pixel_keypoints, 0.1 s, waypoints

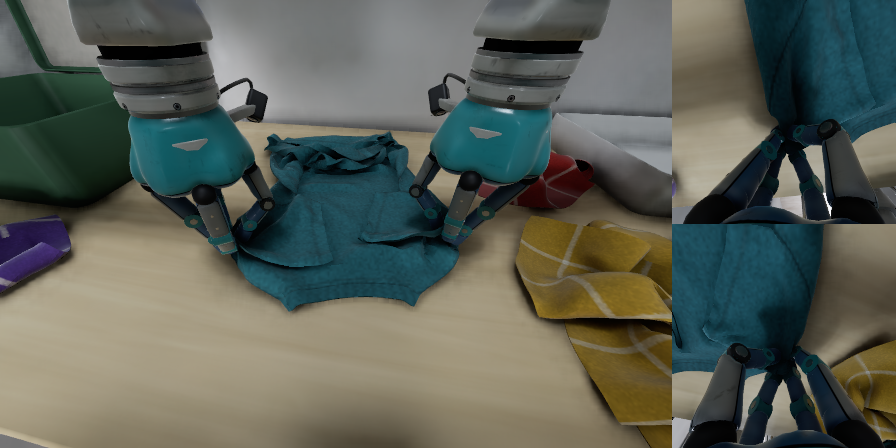R 124 6 256, 0 77 64, 82 37 -44, 5, tips 0 -13 119, 11 0 127, 0 5 127, -2 0 124. L -110 15 246, -1 76 64, 91 -27 33, 3, tips 0 12 118, 5 0 127, 0 -4 127, -5 0 122. Base. Head 0 40. Camera 1005, 0 -77 -64

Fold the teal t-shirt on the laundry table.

R684241385614459418635469424t500517489i451500457m500452455r538500463 L328244392396469425375477430t500485490i453500457m500547457r535500466 B500500500 E500500
